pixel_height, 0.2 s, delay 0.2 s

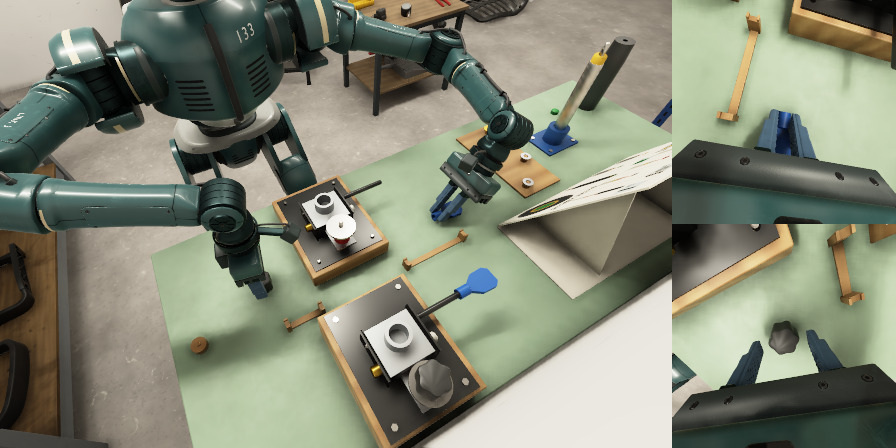R -175 564 303, 0 100 0, 28 0 -96, 62. L 197 587 462, -51 82 -27, -47 0 89, 17. Base. Camera 606, -4 80 60, 100 5 0

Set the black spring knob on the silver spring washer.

R259280023501500500470 L439212018500500500492 B500500500
